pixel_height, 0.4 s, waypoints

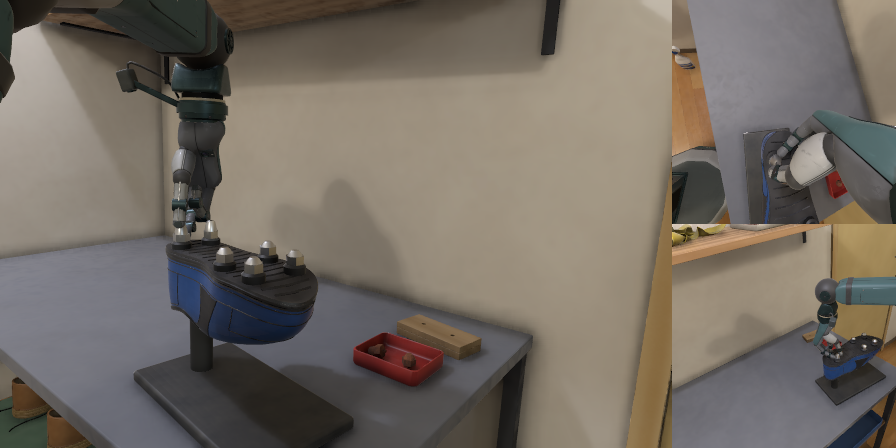R -194 114 602, -4 80 -60, 6 60 79, 7, tips 14 31 124, 16 63 125, 7 44 69. Base. Camera 328, 1 17 98, 100 -4 0

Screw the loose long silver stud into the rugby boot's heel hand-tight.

R180222215500431500504t500497500i500502500m500500501 B500500500
